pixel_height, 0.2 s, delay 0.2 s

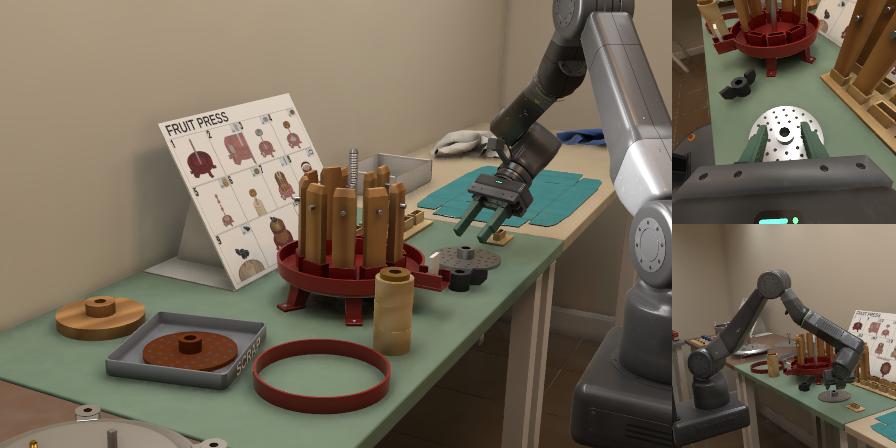R 260 490 1636, -60 61 -52, -66 0 75, 46. Base. Camera 542, 1 28 96, 100 -2 0

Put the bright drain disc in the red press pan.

R468237041 B500500500
